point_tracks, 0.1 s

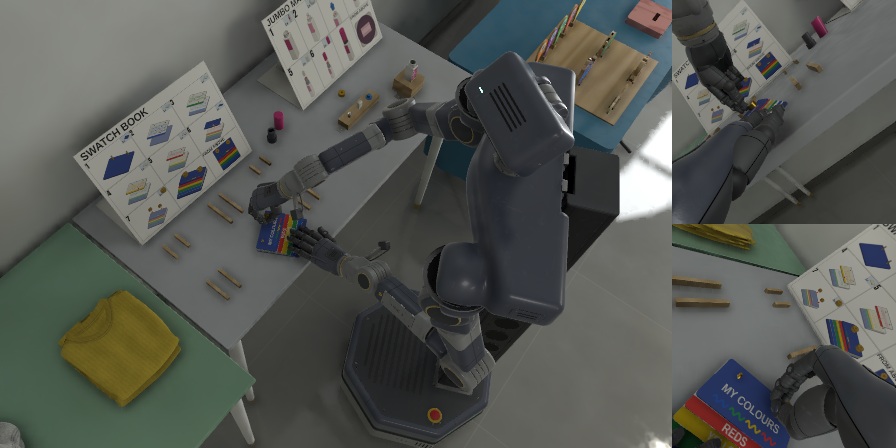R -187 -13 1604, -7 51 85, -100 -6 -4, 0, tips 18 42 122, 23 51 124, 8 59 126, -10 43 57, -21 42 51. L -44 94 1636, -32 28 91, 69 72 2, 30, tips 55 -104 74, 27 -144 97, 4 -153 102, -18 -145 97, -40 -123 85. Base. Camera 2226, 5 -50 -87
0: (263.9, 193.2, 1.501)
1: (269.2, 218.2, 1.604)
2: (261.8, 217.8, 1.603)
3: (0.018, 0.042, 0.122)
4: (0.023, 0.051, 0.124)
5: (0.008, 0.059, 0.126)
6: (-0.010, 0.043, 0.057)
7: (-0.021, 0.042, 0.051)
10: (332.8, 246.6, 1.527)
11: (325.5, 263.7, 1.637)
12: (312.9, 250.7, 1.635)
13: (0.055, -0.104, 0.074)
14: (0.027, -0.144, 0.097)
15: (0.004, -0.153, 0.102)
16: (-0.018, -0.145, 0.097)
17: (-0.040, -0.123, 0.085)
base: (0.000, 0.000, 0.000)

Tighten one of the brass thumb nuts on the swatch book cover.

0: (264.1, 193.3, 1.503)
1: (274.3, 218.3, 1.607)
2: (257.7, 217.5, 1.605)
3: (0.014, 0.024, 0.124)
4: (0.024, 0.068, 0.126)
5: (0.007, 0.068, 0.125)
6: (-0.010, 0.040, 0.064)
7: (-0.021, 0.040, 0.058)
10: (330.7, 249.6, 1.541)
11: (325.5, 266.9, 1.650)
12: (316.2, 258.4, 1.652)
15: (0.001, -0.137, 0.116)
16: (-0.016, -0.123, 0.115)
